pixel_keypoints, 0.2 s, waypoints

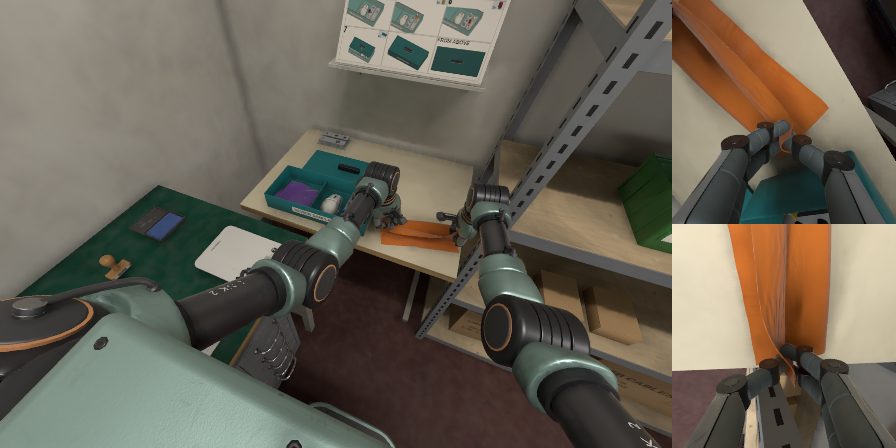R 366 39 810, 11 40 91, 19 -91 38, 0, tips 0 -2 145, 12 5 148, -12 5 147. L 167 0 841, 24 48 84, -84 54 -7, 0, tips 0 5 145, 12 -2 147, -12 -6 148. Base. Head 22 50. Camera 1490, 0 -64 -77

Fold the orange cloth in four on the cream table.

R635478473621508478622499478t500516491i500484492m500487494 L546453477550487478555481478t500483491i500515492m500516492 B500500500
